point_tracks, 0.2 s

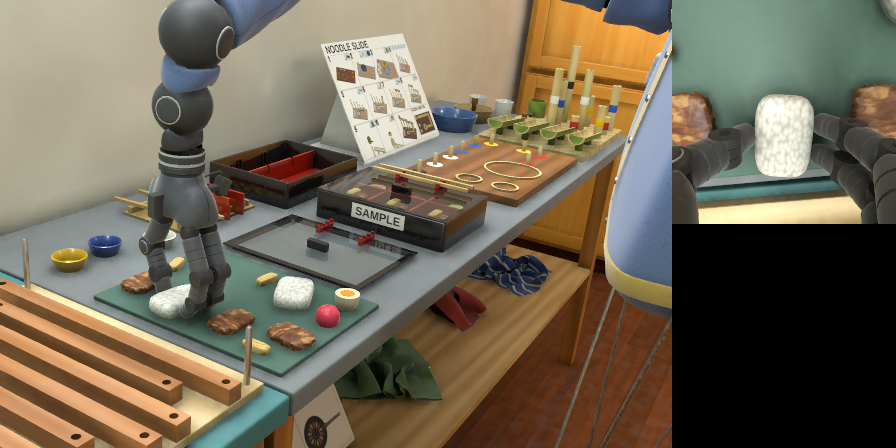R -216 95 1091, -8 93 35, 75 29 -60, 49, tips 0 -37 177, 15 35 178, -15 35 178. Camera 520, 8 -93 -35
0: (180.4, 210.3, 1.049)
1: (164.1, 283.2, 1.112)
2: (195.2, 300.1, 1.071)
3: (0.000, -0.037, 0.177)
4: (0.015, 0.035, 0.178)
5: (-0.015, 0.035, 0.178)

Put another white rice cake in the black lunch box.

0: (180.3, 210.0, 1.049)
1: (167.5, 284.8, 1.107)
2: (191.4, 297.8, 1.075)
3: (0.000, -0.032, 0.176)
4: (0.015, 0.031, 0.177)
5: (-0.015, 0.031, 0.177)
